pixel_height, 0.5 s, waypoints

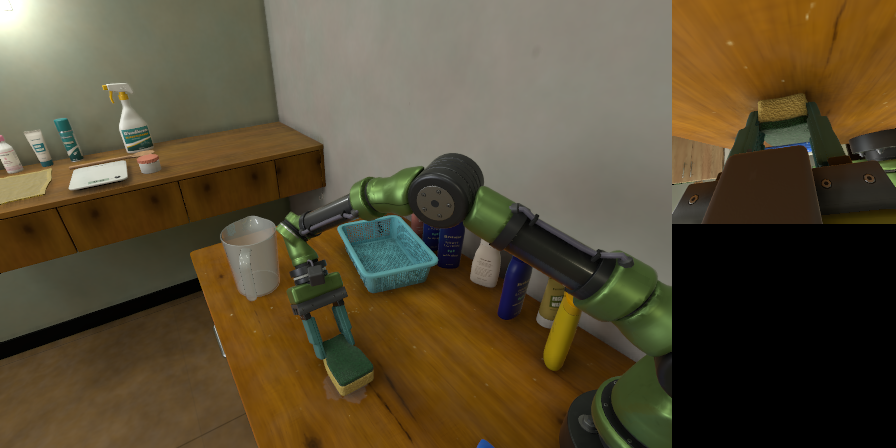R -29 507 453, 29 79 -54, 88 0 47, 47. Camera 532, -3 49 87, 100 5 0

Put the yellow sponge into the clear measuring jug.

R330333050508498507499
